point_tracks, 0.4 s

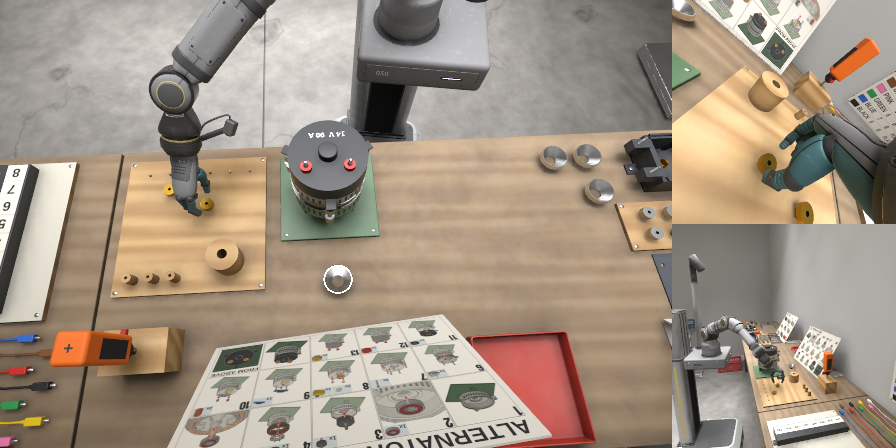R -263 -47 693, -1 35 94, -20 92 -34, 22, tips 12 15 105, 13 64 105, 5 36 62. Base. Camera 674, 1 -35 -94
0: (176.0, 169.5, 0.581)
1: (205.0, 189.8, 0.701)
2: (197.9, 209.1, 0.686)
3: (0.012, 0.015, 0.105)
4: (0.013, 0.064, 0.105)
5: (0.005, 0.036, 0.062)
base: (0.000, 0.000, 0.000)

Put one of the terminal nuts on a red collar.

0: (180.8, 174.1, 0.598)
1: (208.3, 193.2, 0.718)
2: (201.5, 212.0, 0.704)
4: (0.013, 0.063, 0.105)
